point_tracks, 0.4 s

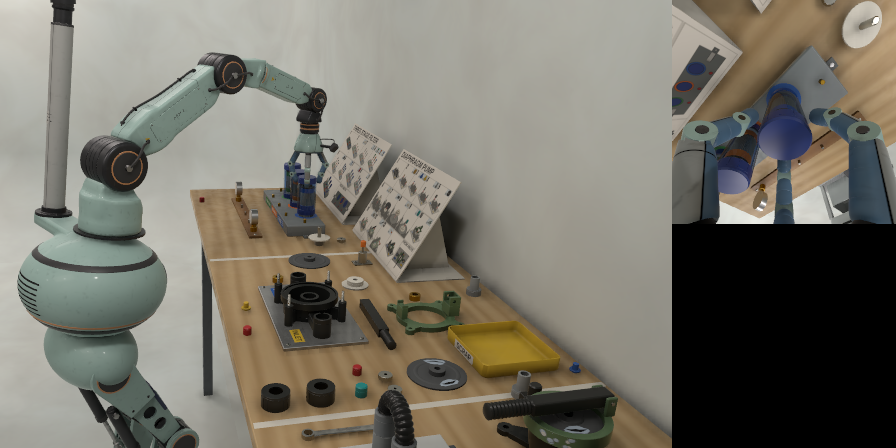R -90 -138 2056, -5 96 29, -86 11 -50, 65, tips 0 -41 147, 35 21 147, -35 20 146. Base. Camera 641, 5 -95 -30
0: (308.1, 141.1, 2.021)
1: (318.3, 178.0, 2.077)
2: (294.4, 179.9, 2.034)
3: (0.000, -0.041, 0.147)
4: (0.035, 0.021, 0.147)
5: (-0.035, 0.020, 0.146)
base: (0.000, 0.000, 0.000)

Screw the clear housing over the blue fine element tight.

0: (308.0, 141.1, 2.021)
1: (317.2, 177.9, 2.077)
2: (295.5, 180.0, 2.034)
3: (0.000, -0.035, 0.147)
4: (0.030, 0.018, 0.147)
5: (-0.031, 0.018, 0.147)
